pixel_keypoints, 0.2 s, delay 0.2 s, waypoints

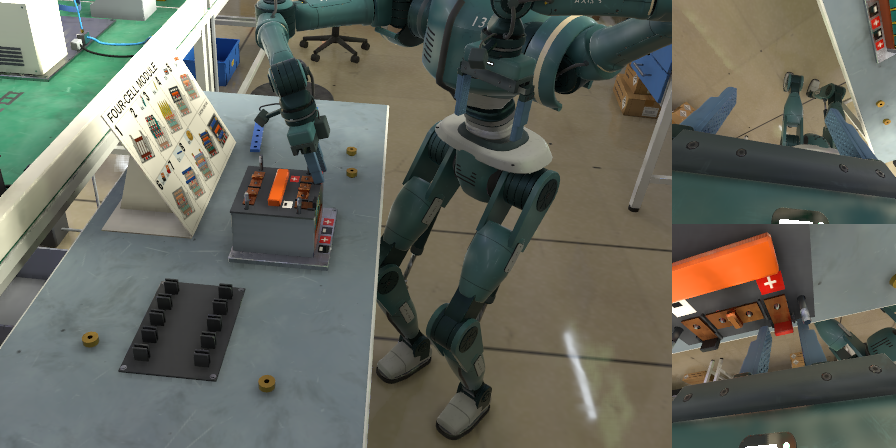R -34 -106 1370, 27 80 53, 10 -57 82, 33. L 258 -177 1147, -4 82 57, -65 -45 61, 110. Base. Camera 824, 4 -82 -57

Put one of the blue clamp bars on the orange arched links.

R465328491481417491484397492 L662242500 B500500500
